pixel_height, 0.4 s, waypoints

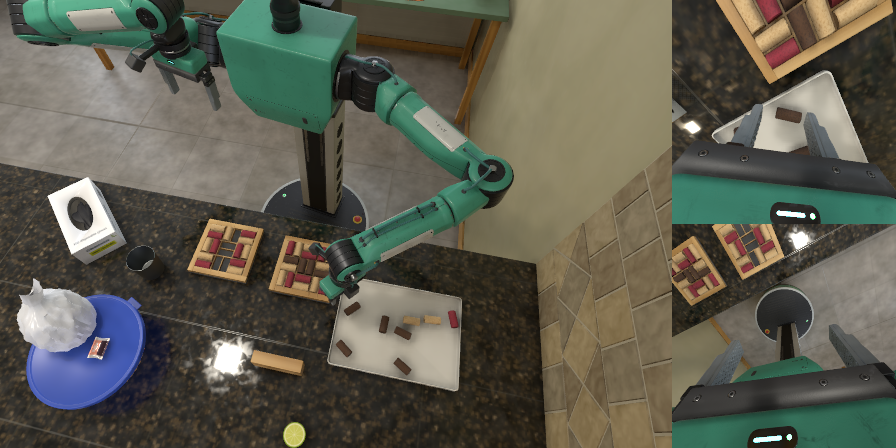R -325 614 694, 0 100 0, -89 0 45, 110. L 20 961 338, -1 100 -1, 79 2 61, 53. Base. Camera 1049, 0 87 50, 100 0 0

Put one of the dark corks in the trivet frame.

R194095435 L352304054499505500500 B500500500
